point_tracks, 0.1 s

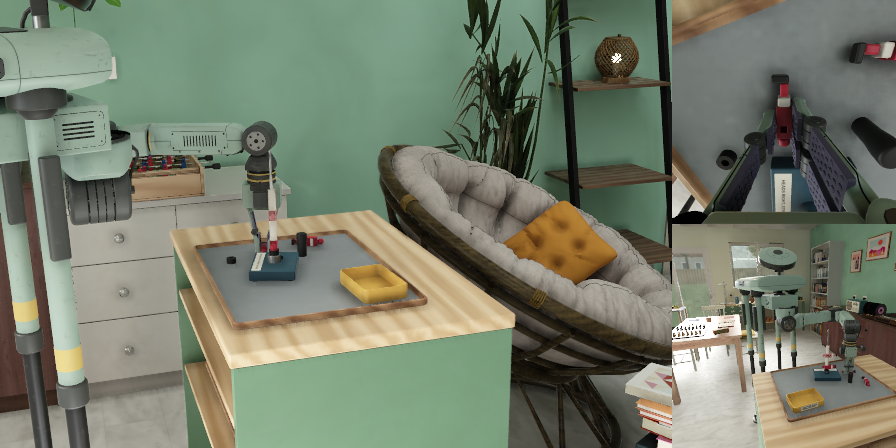R -162 49 1997, 2 96 27, 100 -1 -2, 14. Base. Camera 615, -2 -96 -27
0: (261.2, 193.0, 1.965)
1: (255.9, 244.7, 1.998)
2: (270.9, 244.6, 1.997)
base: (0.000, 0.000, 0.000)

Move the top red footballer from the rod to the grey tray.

0: (261.1, 193.9, 1.965)
1: (256.8, 245.6, 1.998)
2: (270.0, 245.4, 1.998)
